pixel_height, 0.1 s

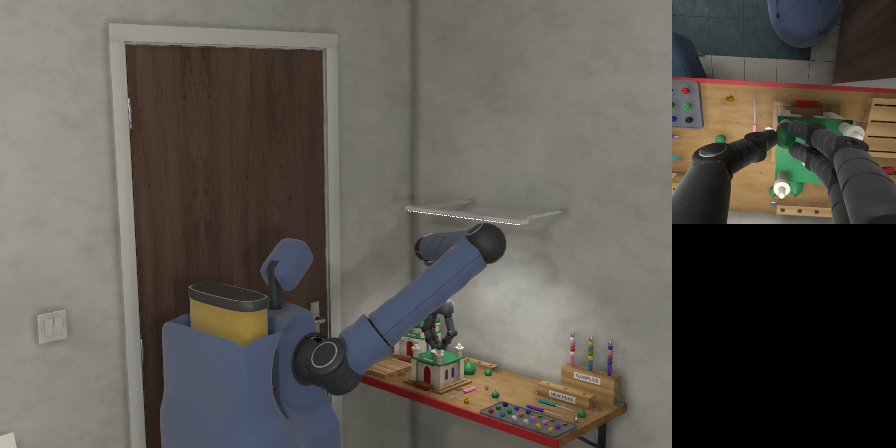R 349 876 2831, 0 100 -2, -67 1 74, 12, tips 0 -19 176, 15 15 177, -15 17 177. Base. Camera 1049, 0 16 99, 100 1 0

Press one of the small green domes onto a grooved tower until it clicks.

R439343171500500499488t500533482i500477489m500473487 B500500500
